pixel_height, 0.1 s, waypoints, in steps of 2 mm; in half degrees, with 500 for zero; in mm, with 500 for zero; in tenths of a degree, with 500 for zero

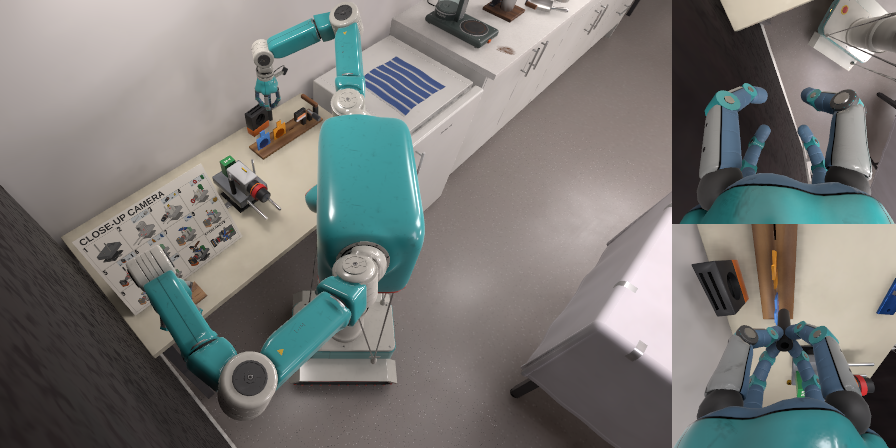R -204 1044 1230, 0 100 1, 1 1 -100, 9, tips 0 -10 122, 11 0 122, 0 12 123, -12 0 122. L -320 933 374, 0 100 0, 28 0 96, 53, tips 0 33 123, 33 0 123, 0 -33 123, -33 0 123. Base. Camera 2064, 4 83 56, 100 -4 0

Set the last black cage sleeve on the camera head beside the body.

R256120535498499501491t500531473i461500460m500458457r541500458 L180311565500500500499t500500500i500500499m500500500r500500499 B500500500
